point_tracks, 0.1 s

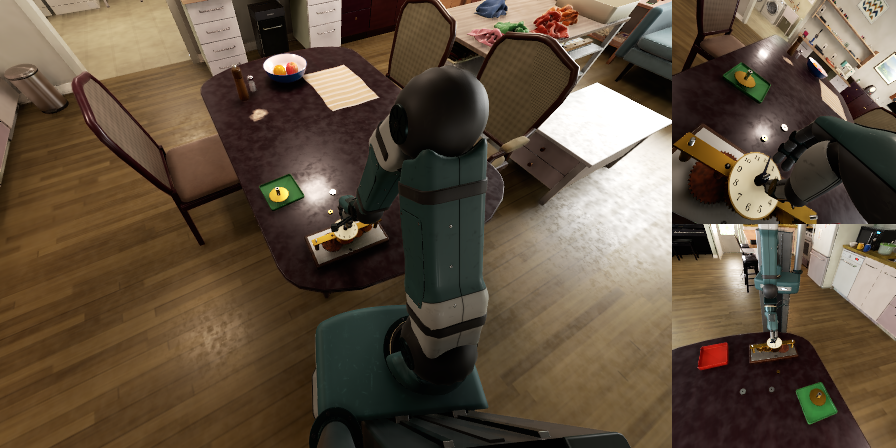R 34 -11 863, 0 55 84, -27 -81 53, 22, tips 15 28 125, 24 65 125, 6 65 126. Base. Camera 863, 0 -54 -84
0: (346.5, 197.0, 0.763)
1: (347.1, 224.8, 0.852)
2: (343.5, 214.8, 0.874)
3: (0.015, 0.028, 0.125)
4: (0.024, 0.065, 0.125)
5: (0.006, 0.065, 0.126)
base: (0.000, 0.000, 0.000)

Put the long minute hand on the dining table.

0: (346.3, 198.7, 0.769)
1: (347.0, 226.1, 0.859)
2: (343.4, 216.2, 0.881)
4: (0.024, 0.064, 0.126)
